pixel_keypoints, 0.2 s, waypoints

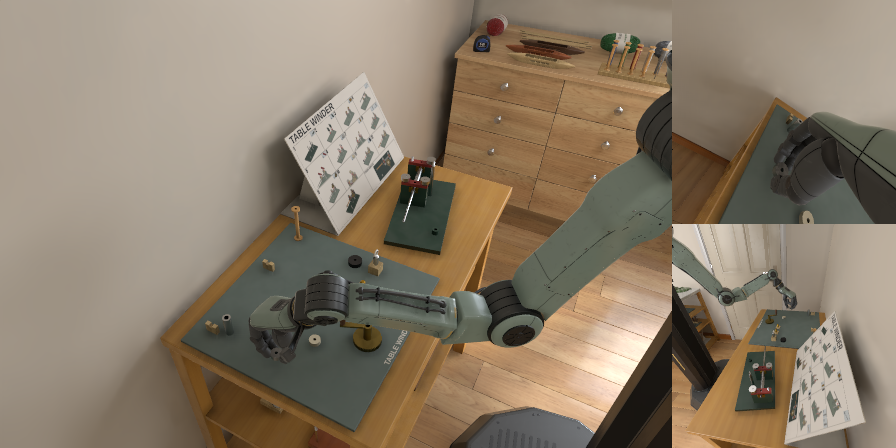R -122 261 1080, 2 75 66, -81 -38 45, 17, tips 20 37 149, 30 73 150, 9 74 150, -13 49 72. Base. Camera 976, -2 -75 -66

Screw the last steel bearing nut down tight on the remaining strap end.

R448596525458657527449650520t501511497i499496499m500495498r500501497 B500500500
